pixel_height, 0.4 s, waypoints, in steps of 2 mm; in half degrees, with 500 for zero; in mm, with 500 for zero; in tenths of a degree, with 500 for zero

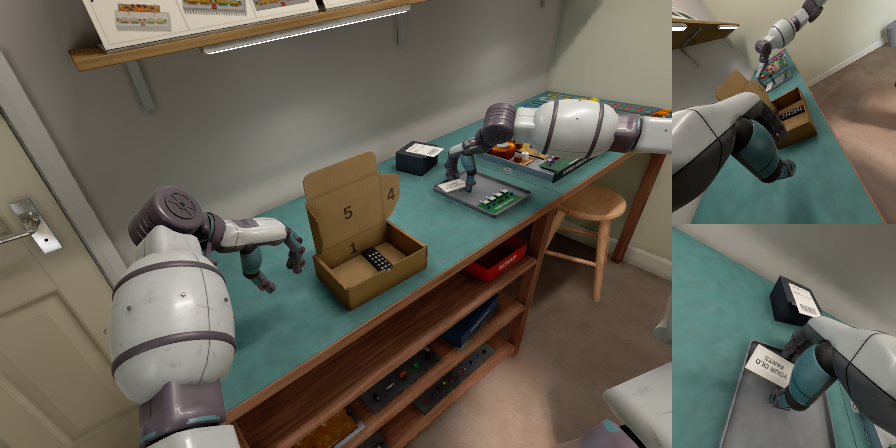R 339 605 1069, 0 100 -1, -33 1 94, 63, tips 21 16 153, 29 99 154, 6 100 155. L -164 479 546, 13 99 11, -74 17 -65, 42, tips 21 -27 153, 29 -90 155, 6 -89 154. Base. Camera 1431, -6 56 83, 99 11 0

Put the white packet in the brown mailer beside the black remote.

R459182411500500500501t500501500i501501500m500500500 L281274476500500500501t500500500m500501500 B500500500
